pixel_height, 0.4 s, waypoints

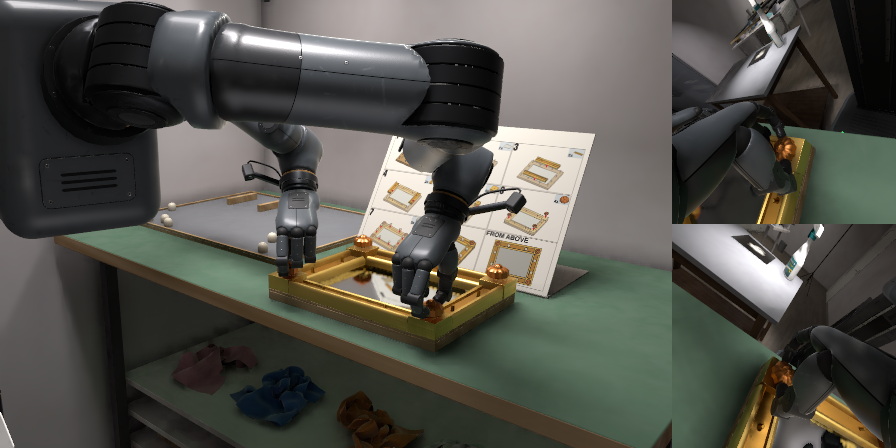R 131 346 861, 0 100 -2, -68 -1 -74, 16, tips 17 24 107, 26 69 108, 6 44 72, -13 40 64. L -73 347 1034, 0 100 -1, -8 1 100, 16, tips 16 -24 107, 26 -69 108, 6 -44 72, -13 -40 64. Base. Camera 393, 0 25 97, 100 -1 0

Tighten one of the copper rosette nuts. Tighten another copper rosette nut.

R428311047501603500485t502517495i499484494m500500495r500500495 L287273046500604500485t504483494i499516494m500500495r500500495 B500500500
